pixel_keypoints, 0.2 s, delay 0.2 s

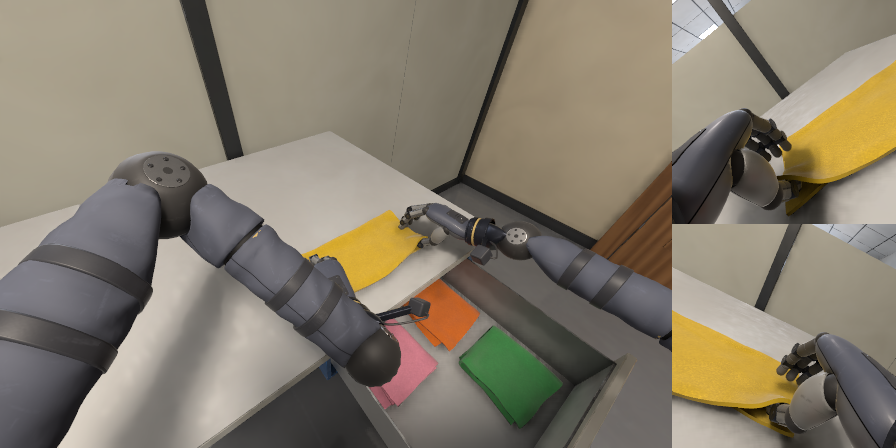R 179 24 657, -53 41 75, -47 -87 14, 34, tips 15 23 124, 21 71 125, 4 71 125, -12 72 122, -28 73 109. L -20 118 552, -20 27 94, 38 91 -18, 34, tips 14 -22 124, 21 -71 125, 4 -71 125, -13 -72 122, -28 -74 109. Base. Head -5 42. Camera 1290, 0 -74 -67

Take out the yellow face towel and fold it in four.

R622488477586537478573505481t500499500i500500500m500501500r500500500l500500500 L505591467500618472491575479t500501500i500500500m500499500r500500500l500500500 B500500500 E500499
